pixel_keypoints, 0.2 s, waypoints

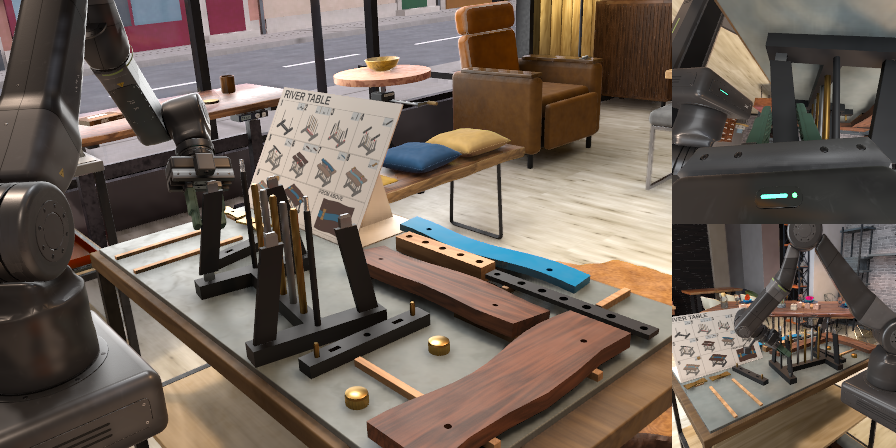R -221 -5 1185, 25 88 -41, 89 -4 46, 33. Base. Camera 532, -8 -93 -35

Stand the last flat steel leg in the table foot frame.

R362412502368498508379497495 B500500500
